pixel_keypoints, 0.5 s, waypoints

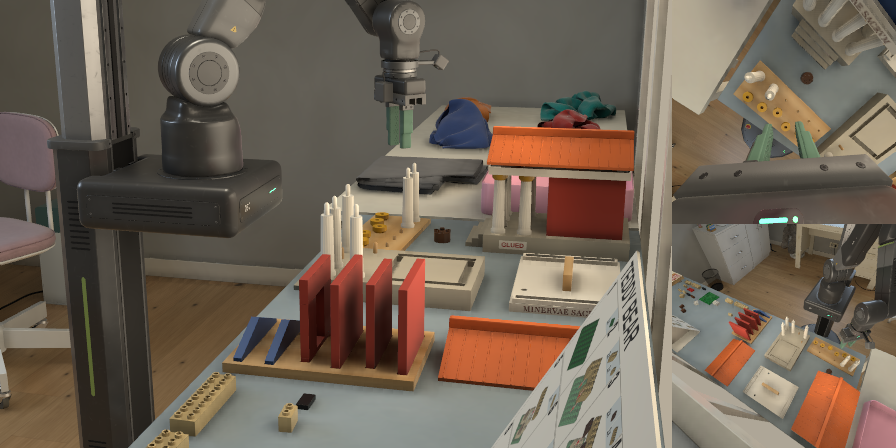R 121 -160 1813, 2 97 26, 49 22 -85, 31. Base. Camera 521, -1 -96 -27

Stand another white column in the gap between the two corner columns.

R571304526564392525577398526
